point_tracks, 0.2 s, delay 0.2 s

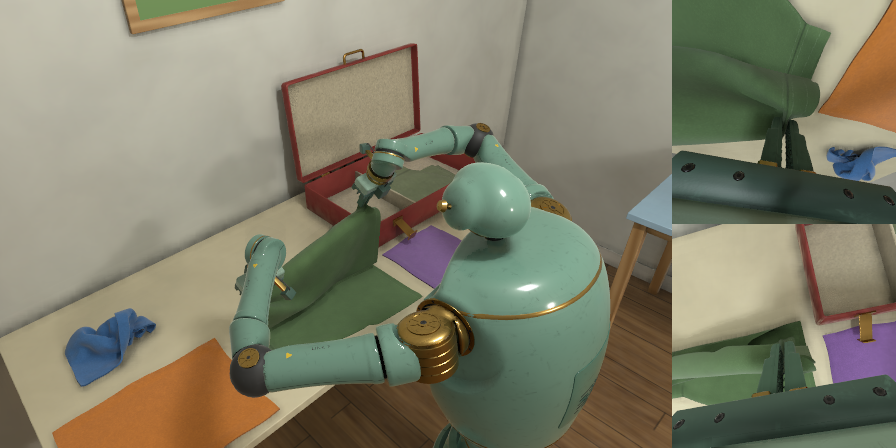R 76 -64 1421, -27 51 81, 75 -42 51, 4. L -204 191 1292, -23 60 77, -75 39 -53, 6. Base. Camera 1037, -4 -82 -57
0: (376.5, 174.7, 1.323)
1: (359.0, 201.8, 1.415)
2: (365.3, 198.4, 1.427)
10: (260.2, 273.4, 1.201)
11: (250.5, 300.7, 1.285)
12: (259.2, 295.8, 1.299)
base: (0.000, 0.000, 0.000)

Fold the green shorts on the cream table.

0: (376.4, 174.6, 1.324)
1: (359.5, 201.4, 1.416)
2: (364.7, 198.6, 1.427)
10: (260.1, 273.3, 1.201)
11: (250.4, 300.7, 1.286)
12: (259.0, 295.8, 1.300)
